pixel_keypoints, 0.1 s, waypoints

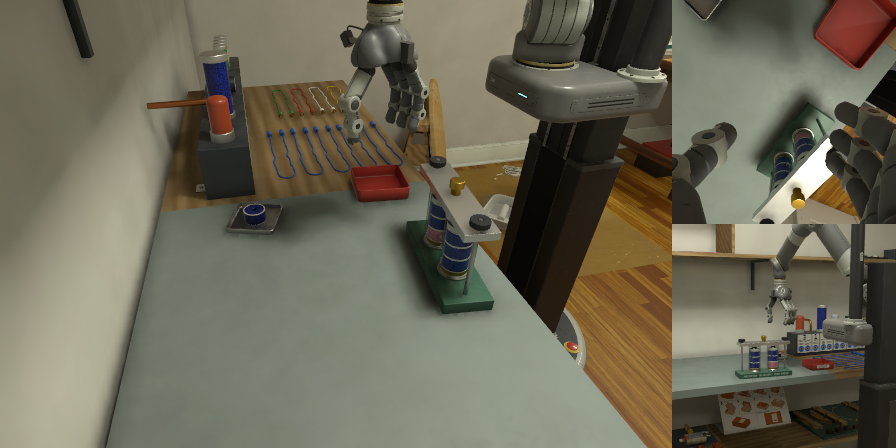R 82 -188 801, 1 83 56, 79 -35 51, 97, tips 0 -61 176, 30 59 178, 0 59 178, -30 59 178. Base. Camera 548, -1 -83 -56

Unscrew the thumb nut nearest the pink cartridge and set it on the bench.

R573251500548357516587345485t500512500i500484500m500484500r500484500 B500500500
